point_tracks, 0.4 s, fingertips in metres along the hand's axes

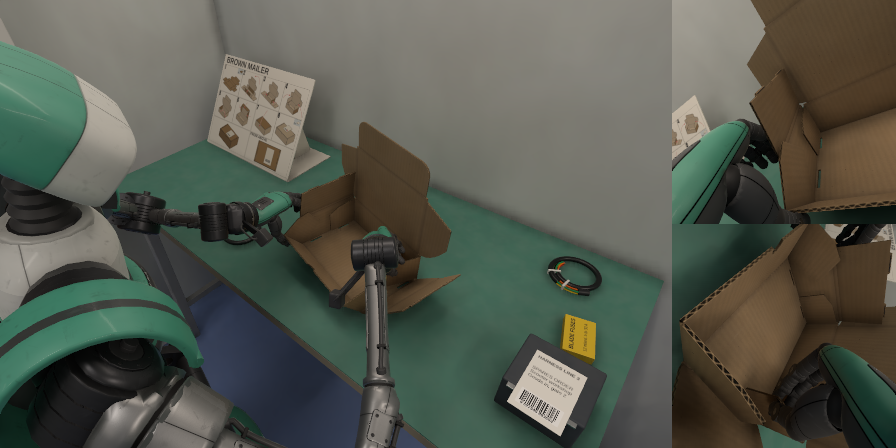R 115 92 842, 59 44 68, -48 -49 73, 0, tips 18 40 123, 21 54 125, 4 50 124, -10 37 115, -28 50 109. L -91 5 930, 37 47 80, -51 83 -24, 64, tips 15 -5 125, 20 -84 125, 4 -85 125, -12 -84 121, -27 -85 109. Base. Camera 668, -5 -77 -63
0: (358.7, 244.1, 0.760)
1: (393.3, 270.2, 0.835)
2: (387.7, 264.8, 0.849)
3 thumb: (0.018, 0.040, 0.123)
4 index: (0.021, 0.054, 0.125)
5 middle: (0.004, 0.050, 0.124)
6 ring: (-0.010, 0.037, 0.115)
7 little: (-0.028, 0.050, 0.109)
10: (268.9, 198.1, 0.833)
11: (285.3, 240.6, 0.919)
12: (304.9, 210.0, 0.940)
13 thumb: (0.015, -0.005, 0.125)
14 index: (0.020, -0.084, 0.125)
15 middle: (0.004, -0.085, 0.125)
16 ring: (-0.012, -0.084, 0.121)
17 little: (-0.027, -0.085, 0.109)
base: (0.000, 0.000, 0.000)

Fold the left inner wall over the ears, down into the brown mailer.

0: (359.3, 247.0, 0.767)
1: (392.7, 273.7, 0.841)
2: (387.1, 268.3, 0.856)
3 thumb: (0.017, 0.054, 0.118)
4 index: (0.020, 0.044, 0.122)
5 middle: (0.005, 0.046, 0.123)
6 ring: (-0.013, 0.051, 0.123)
7 little: (-0.027, 0.050, 0.109)
10: (265.2, 206.3, 0.828)
11: (294.5, 232.6, 0.925)
12: (305.9, 212.8, 0.924)
13 thumb: (0.016, -0.028, 0.123)
14 index: (0.021, -0.071, 0.124)
15 middle: (0.004, -0.075, 0.124)
16 ring: (-0.012, -0.078, 0.121)
17 little: (-0.027, -0.080, 0.109)
